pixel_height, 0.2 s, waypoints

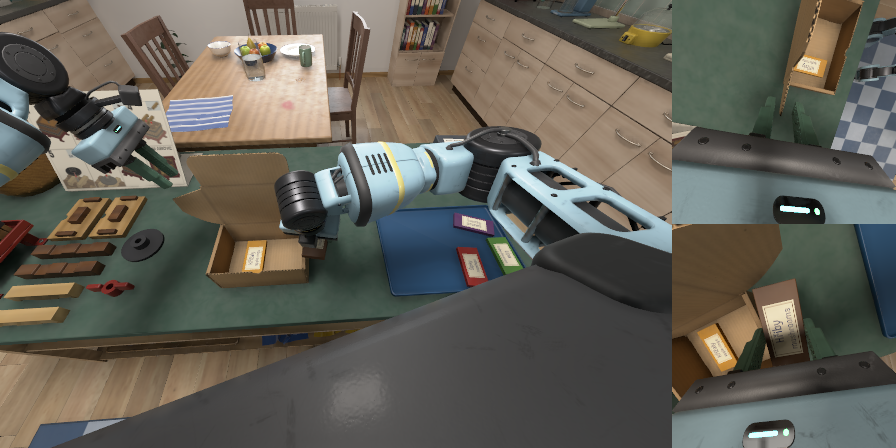R -46 454 294, 4 95 31, 99 0 -14, 53. L -351 318 353, 35 94 5, 7 3 -100, 25. Base. Head -19 54. Camera 576, 0 81 59, 100 0 0

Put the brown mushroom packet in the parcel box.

R295236123501488501490 L166176258500500500500 B500500500 E501500
